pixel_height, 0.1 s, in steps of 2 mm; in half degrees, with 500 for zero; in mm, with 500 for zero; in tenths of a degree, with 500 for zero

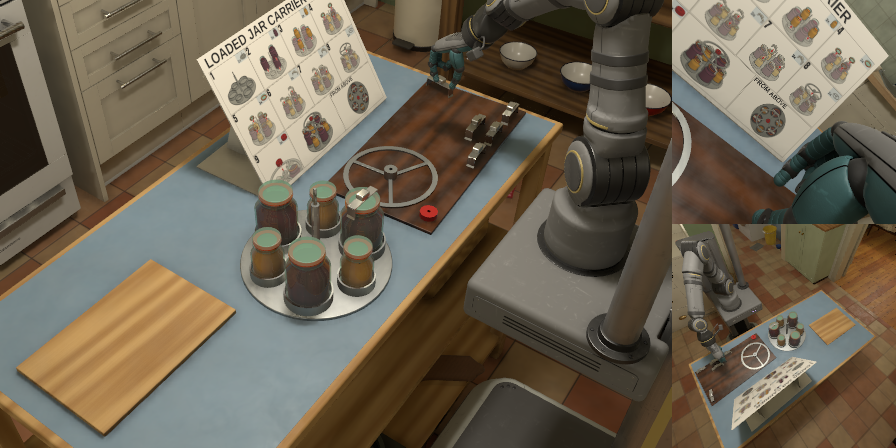R 213 855 1309, 0 100 -1, -75 0 67, 14, tips 13 21 105, 13 58 106, 6 36 63. Base. Camera 1816, 0 69 73, 100 0 0

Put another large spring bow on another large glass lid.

R469090460501487500501t500499500i500500499m500500500
